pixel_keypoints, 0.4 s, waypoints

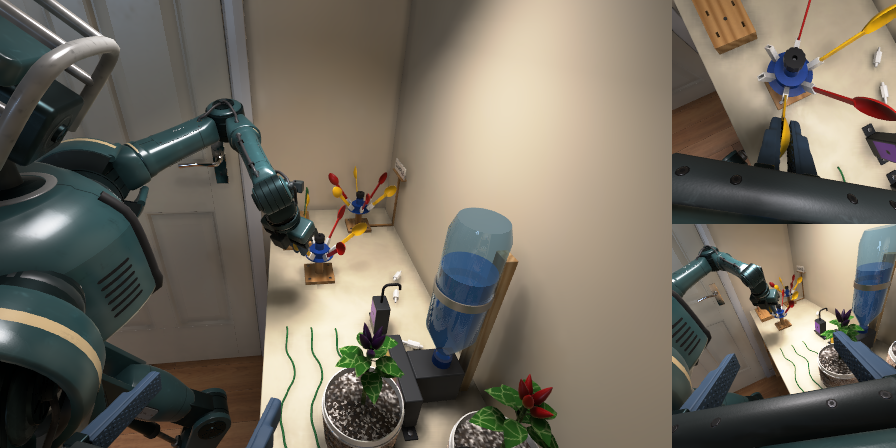R -116 161 307, 20 -28 94, 98 12 -17, 110. L -84 59 810, 17 54 82, 86 33 -39, 9. Base. Camera 619, 4 -85 -52

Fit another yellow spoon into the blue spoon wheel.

R257918502 L487502484489541499480540483 B500500500
